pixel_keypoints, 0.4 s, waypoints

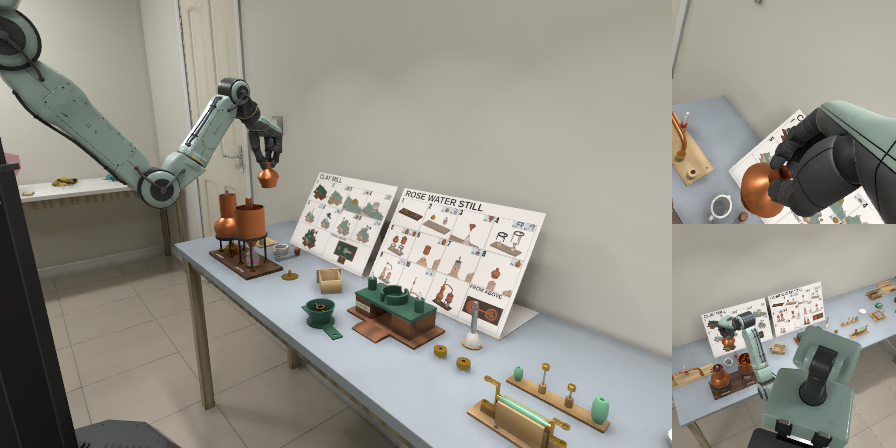R -228 -201 1289, 6 94 35, 50 -33 80, 11, tips 19 41 148, 31 71 150, 8 72 150, -13 52 68. Base. Camera 486, -1 -96 -27

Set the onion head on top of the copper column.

R398347508401403510405401502t502516495i498492497m500493497r500500500 B500500500
